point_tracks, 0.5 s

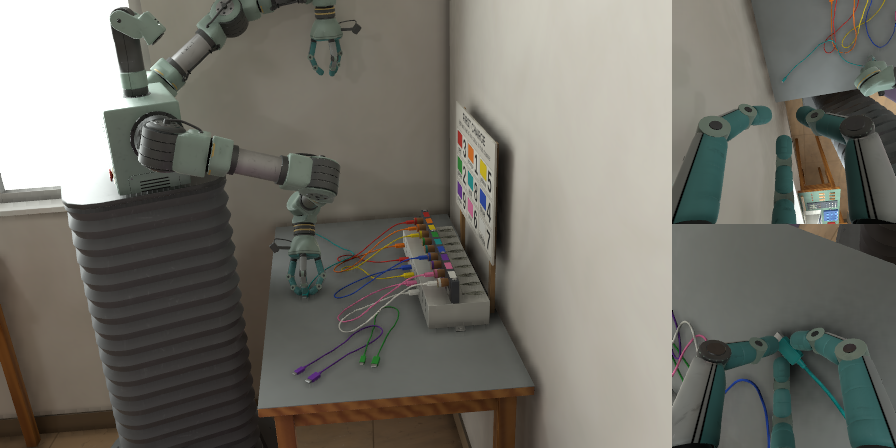R -83 180 1856, 3 98 -19, 8 18 98, 17, tips 0 -14 142, 17 6 144, -17 7 144. L -21 -456 2028, 7 92 39, 37 34 -86, 30, tips 0 23 147, 20 -11 147, -20 -11 147. Camera 902, -7 -92 -39
0: (303.7, 245.8, 1.878)
1: (303.7, 288.9, 1.838)
2: (305.4, 290.1, 1.874)
3: (0.000, -0.014, 0.142)
4: (0.017, 0.006, 0.144)
5: (-0.017, 0.007, 0.144)
10: (325.0, 27.4, 1.981)
11: (331.0, 70.3, 2.007)
12: (324.9, 67.9, 2.049)
13: (0.000, 0.023, 0.147)
14: (0.020, -0.011, 0.147)
15: (-0.020, -0.011, 0.147)

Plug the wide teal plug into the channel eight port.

0: (307.0, 245.7, 1.906)
1: (303.3, 284.1, 1.835)
2: (306.6, 289.9, 1.884)
3: (0.000, -0.024, 0.146)
4: (0.022, 0.014, 0.147)
5: (-0.022, 0.012, 0.147)
10: (325.1, 27.4, 1.981)
11: (331.1, 70.3, 2.006)
12: (324.9, 67.8, 2.050)
14: (0.020, -0.012, 0.147)
15: (-0.020, -0.012, 0.147)
